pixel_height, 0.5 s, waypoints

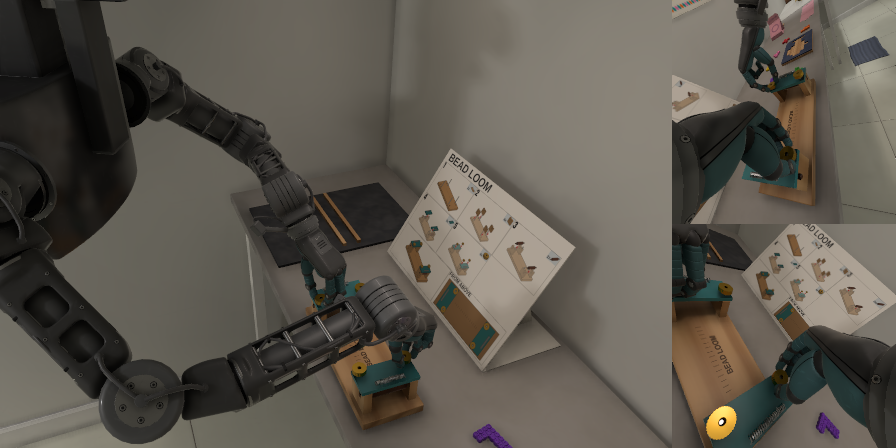R 129 770 719, 0 100 0, 63 1 78, 18, tips 13 29 124, 24 63 125, 6 61 125, -10 40 62. L -25 769 874, -1 100 2, -78 -2 63, 19, tips 16 -28 124, 24 -62 125, 6 -61 125, -10 -41 63. Base. Camera 866, 0 56 83, 100 0 0

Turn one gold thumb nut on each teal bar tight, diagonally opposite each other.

R403353096501607499485t505513496i499492498m500494497r500501496 L321296096499607501485t500488496i499507497m500506497r500499496
